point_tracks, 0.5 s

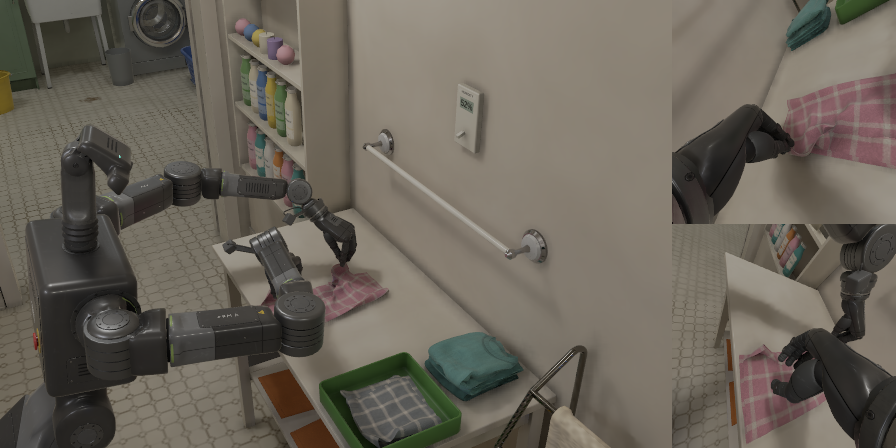R -145 161 1758, 0 85 52, 19 -51 84, 31, tips 15 24 124, 21 70 125, 4 70 125, -12 71 121, -27 72 109. L 16 99 1897, 14 86 49, -89 -11 43, 0, tips 13 -48 124, 22 -51 126, 4 -47 126, -12 -47 122, -27 -49 109. Base. Camera 1841, -2 -86 -50
0: (275.1, 247.2, 1.695)
1: (274.5, 293.2, 1.737)
2: (279.6, 281.3, 1.779)
3: (0.015, 0.024, 0.124)
4: (0.021, 0.070, 0.125)
5: (0.004, 0.070, 0.125)
6: (-0.012, 0.071, 0.121)
7: (-0.027, 0.072, 0.109)
10: (334.9, 221.6, 1.838)
11: (337.7, 259.3, 1.901)
12: (344.3, 260.2, 1.892)
13: (0.013, -0.048, 0.124)
14: (0.022, -0.051, 0.126)
15: (0.004, -0.047, 0.126)
16: (-0.012, -0.047, 0.122)
17: (-0.027, -0.049, 0.109)
base: (0.000, 0.000, 0.000)

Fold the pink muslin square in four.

0: (267.9, 241.7, 1.729)
1: (269.3, 287.8, 1.767)
2: (272.6, 275.3, 1.814)
3: (0.015, 0.022, 0.124)
4: (0.021, 0.072, 0.125)
5: (0.004, 0.071, 0.125)
6: (-0.012, 0.073, 0.121)
7: (-0.027, 0.073, 0.109)
10: (341.9, 220.0, 1.831)
11: (347.7, 257.8, 1.894)
12: (354.4, 258.1, 1.885)
13: (0.019, -0.079, 0.109)
14: (0.019, -0.031, 0.117)
15: (0.005, -0.038, 0.121)
